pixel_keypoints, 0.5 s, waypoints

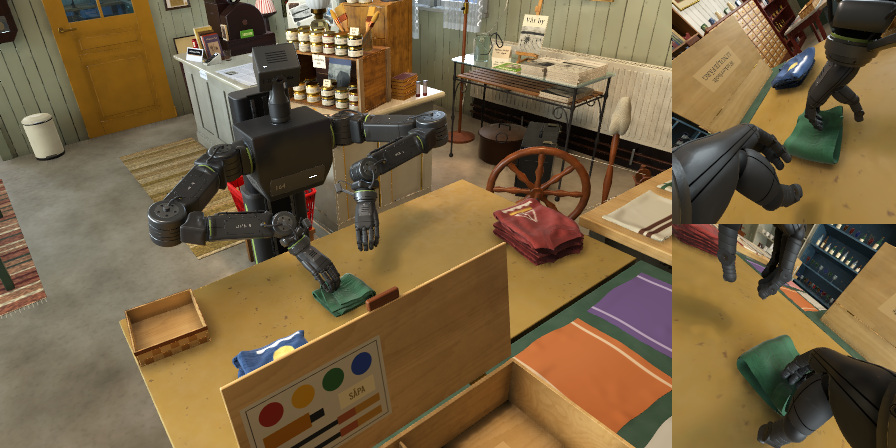R -26 158 1406, 20 80 57, 77 23 -60, 60, tips 12 3 105, 17 75 105, 3 76 105, -10 76 102, -23 76 91. L 75 54 1412, 8 86 51, 6 -52 85, 27, tips 13 -20 104, 18 -59 105, 3 -59 105, -10 -60 102, -23 -61 92. Base. Camera 888, -8 -85 -52

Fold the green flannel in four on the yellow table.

R480537504478580505502595502t500500500i500500500m501500500r500500500l500501500 L523471500526520502526535497t500501500i500500500m500499500r500500500l500500500 B499500500
